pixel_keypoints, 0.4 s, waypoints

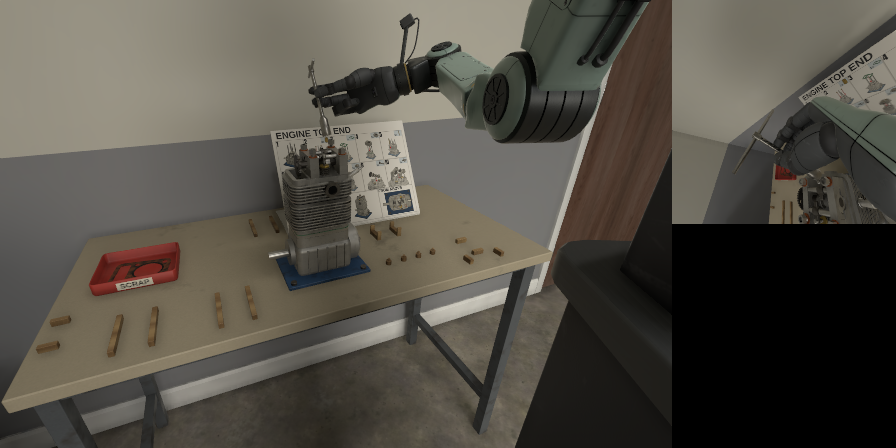R -34 -277 730, -89 31 -35, -38 -5 92, 3, tips 19 46 149, 31 67 150, 8 68 150, -13 52 68. Base. Camera 1218, -1 -90 -45

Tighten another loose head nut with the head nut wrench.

R533296500485307508483311501t502515495i499492497m500493497r500500500 B500500500
